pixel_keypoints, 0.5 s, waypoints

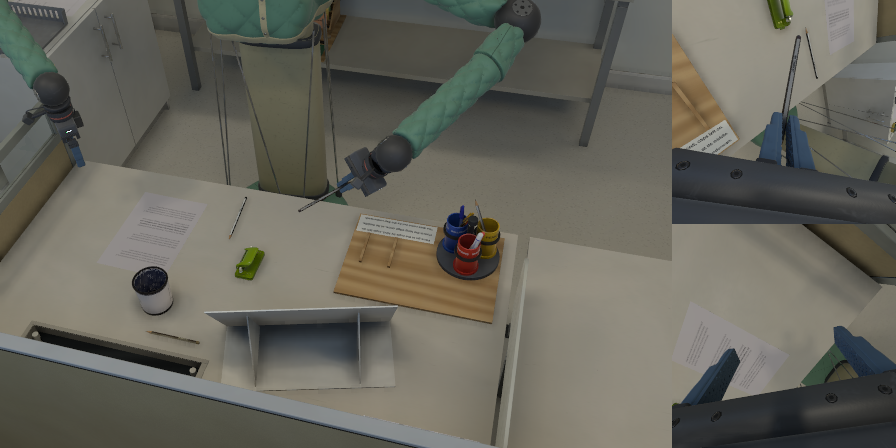R -733 -207 2018, 3 69 72, -48 -62 62, 110. L 20 -99 1875, -57 33 75, -49 -87 1, 7. Base. Camera 1519, -3 -69 -72

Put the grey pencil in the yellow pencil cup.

R227338500 L586388465553413467559418470 B500500500
